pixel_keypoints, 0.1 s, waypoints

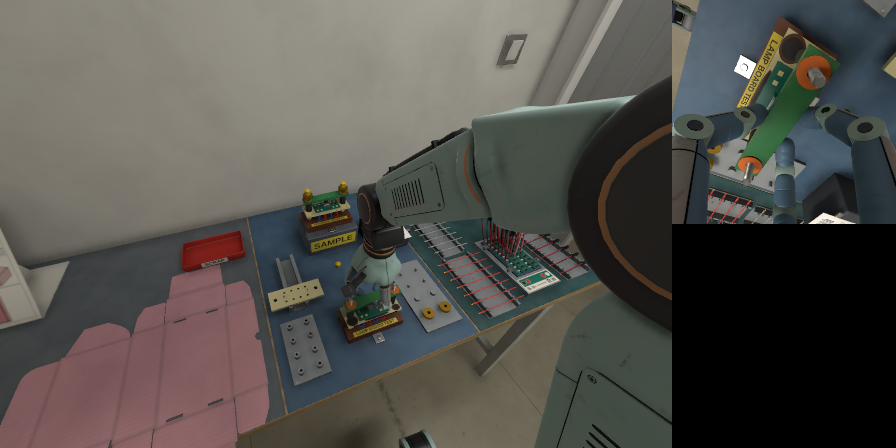R 78 155 598, 0 74 67, -36 -63 69, 28, tips 0 -24 146, 17 11 145, -17 11 145. Base. Camera 611, 0 -75 -66

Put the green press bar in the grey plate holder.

R541543482538606493532588476t500507498i498494498m503496499 B500500500
